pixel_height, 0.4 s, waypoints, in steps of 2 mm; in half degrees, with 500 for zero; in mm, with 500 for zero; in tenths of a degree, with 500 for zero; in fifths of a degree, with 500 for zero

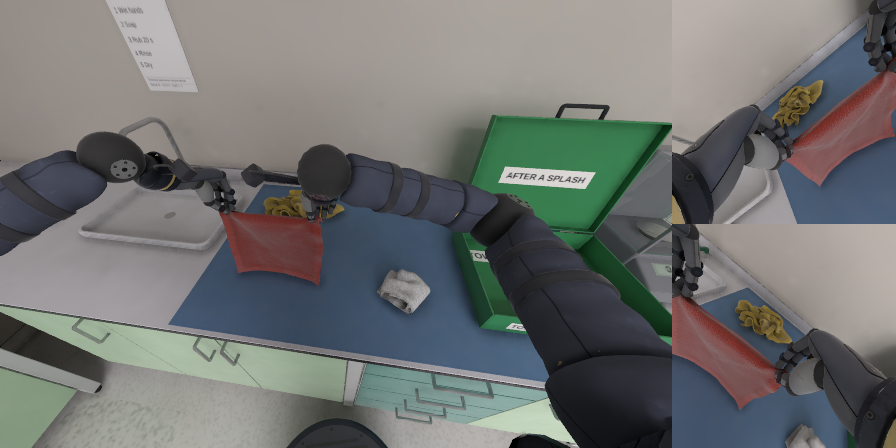R -56 337 389, -11 99 9, -4 -10 99, 1, tips 16 40 123, 21 56 125, 3 56 125, -13 51 121, -27 53 110. L -261 337 417, 13 99 6, -31 9 -95, 0, tips 16 -42 123, 21 -56 126, 4 -55 125, -12 -50 122, -27 -52 109. Base. Head -6 43. Camera 1481, 0 68 73, 100 0 0

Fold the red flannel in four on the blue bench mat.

R311232560500500500499t500506498i500496498m500497499l500500500 L225223560500500499500t500494498i499507498m500503499l500500500 B500500500
